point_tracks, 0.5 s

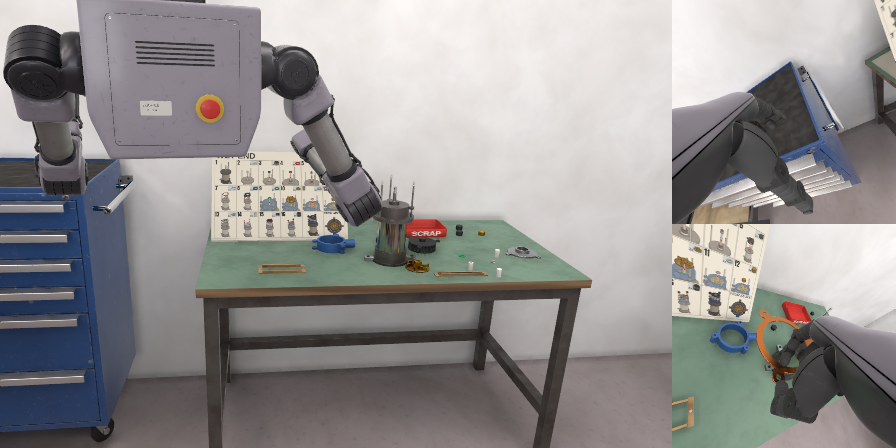R 0 -101 1616, -5 95 30, 54 -23 81, 11, tips 15 27 109, 22 61 110, 5 45 62, -12 43 56, -28 40 51. L -760 -241 1454, -4 95 30, 32 30 -90, 96, tips 15 12 123, 26 -105 124, 5 -106 125, -16 -106 122, -40 -102 103. Base. Camera 653, 4 -95 -30
0: (337.0, 151.1, 1.580)
1: (332.1, 191.0, 1.603)
2: (337.6, 189.2, 1.629)
3: (0.015, 0.027, 0.109)
4: (0.022, 0.061, 0.110)
5: (0.005, 0.045, 0.062)
6: (-0.012, 0.043, 0.056)
7: (-0.028, 0.040, 0.051)
10: (53.8, 90.8, 1.417)
11: (55.9, 138.9, 1.401)
12: (62.1, 132.5, 1.506)
13: (0.015, 0.012, 0.123)
14: (0.026, -0.105, 0.124)
15: (0.005, -0.106, 0.125)
16: (-0.016, -0.106, 0.122)
17: (-0.040, -0.102, 0.103)
base: (0.000, 0.000, 0.000)

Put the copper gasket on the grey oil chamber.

0: (371.8, 133.9, 1.619)
1: (366.7, 172.6, 1.649)
2: (371.5, 172.1, 1.661)
3: (0.018, 0.040, 0.103)
4: (0.021, 0.049, 0.103)
6: (-0.012, 0.042, 0.056)
10: (53.8, 90.7, 1.418)
11: (55.8, 138.8, 1.402)
12: (62.0, 132.5, 1.506)
